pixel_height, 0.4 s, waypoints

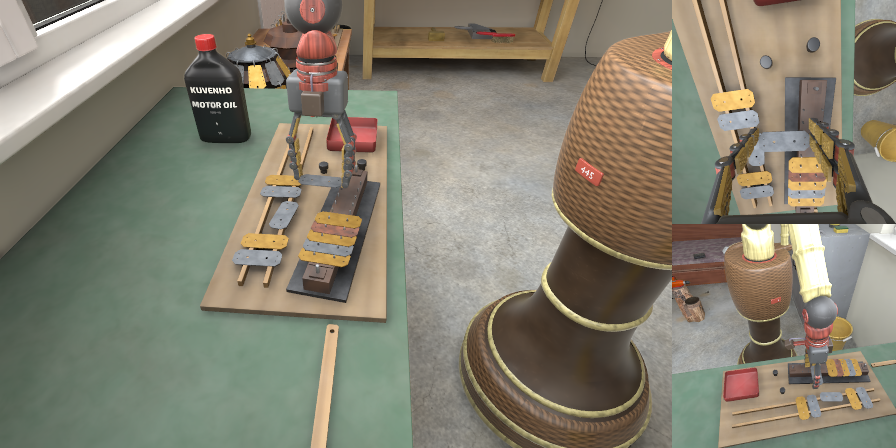R -35 416 637, 0 100 -5, 98 -1 -20, 79. Camera 504, -1 65 76, 100 2 0

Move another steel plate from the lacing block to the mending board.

R295150082504491501496
